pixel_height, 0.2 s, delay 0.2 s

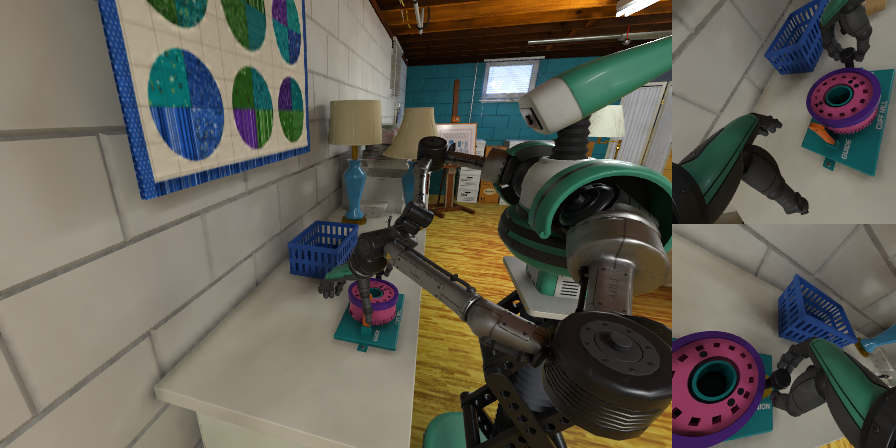R 129 444 825, 1 100 0, -73 1 68, 33, tips 15 22 124, 24 71 126, 6 71 125, -9 40 65, -21 39 59. L 30 414 601, -1 100 -1, 56 0 -83, 96, tips 15 17 120, 21 -111 122, 4 -112 123, -12 -112 118, -28 -109 99. Base. Camera 548, 0 34 94, 100 1 0

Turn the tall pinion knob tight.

R379269104499401500501t500500500i500499500m500500500r500500501l500500500 L350304134t500500500m501500500r500500500l500500500 B500500500
